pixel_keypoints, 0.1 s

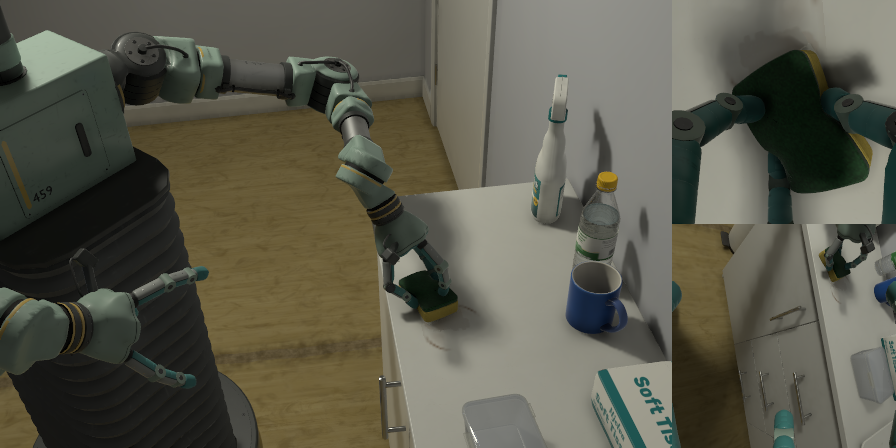R -222 132 1027, 55 7 83, 82 9 -56, 142, tips 0 -82 147, 71 41 147, -71 41 147. L 165 112 1329, 50 83 24, -84 53 -10, 46, tips 0 37 147, 21 -12 146, -25 -19 148. Camera 966, -7 -77 -63

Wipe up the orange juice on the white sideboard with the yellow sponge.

R263651500 L557489524578584525601561524t500496500i499500500m503506498
